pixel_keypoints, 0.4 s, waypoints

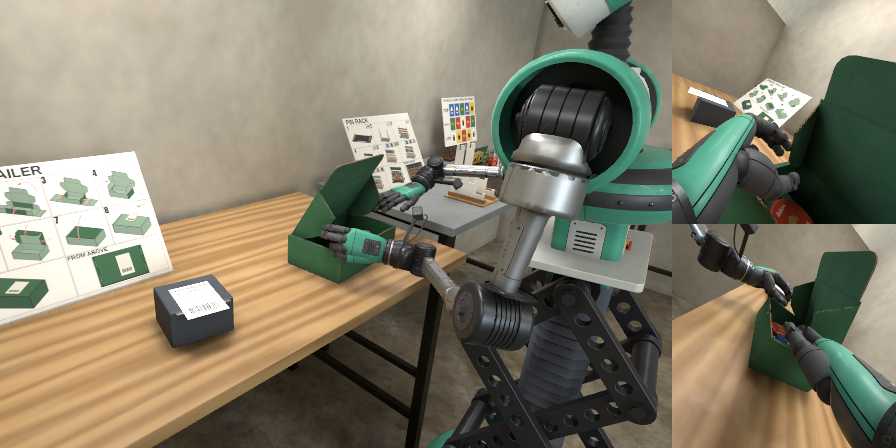R 181 -2 1325, -35 93 9, -67 -18 -72, 30, tips 55 104 74, 27 143 97, 4 154 102, -18 145 98, -39 122 86. L -5 23 1086, -66 -12 75, 72 19 67, 29, tips 15 -24 125, 24 -68 125, 6 -69 125, -10 -40 66, -21 -39 60. Base. Camera 1308, 6 -93 -36

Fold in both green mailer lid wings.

R584448498574508498563502492t501500500i500500500m501500499r500500500l500500500 L548516462518510465504505470t500500500i500500500m500500500r500500500l500500500 B500500500
